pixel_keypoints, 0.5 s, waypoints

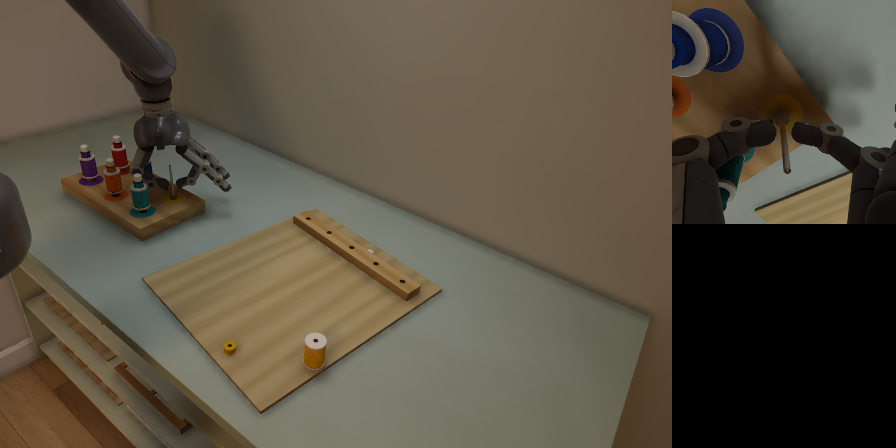R -369 -84 1087, -2 83 55, 98 -10 19, 14, tips 0 -20 157, 30 115 164, 0 18 159, -30 117 164. Base. Camera 606, 8 -84 -53

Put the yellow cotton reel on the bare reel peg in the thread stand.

R328316438327399441349396443t500491500i500509493m500509501r500508494 B500500500
